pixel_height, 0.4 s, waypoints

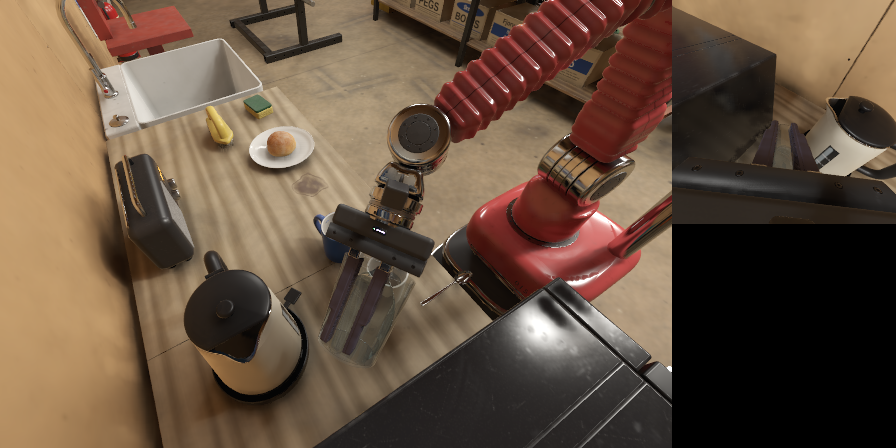R -10 418 132, -39 60 -69, -87 0 49, 22. Camera 618, -3 79 61, 100 4 0

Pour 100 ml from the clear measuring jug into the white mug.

R330348201517502490479
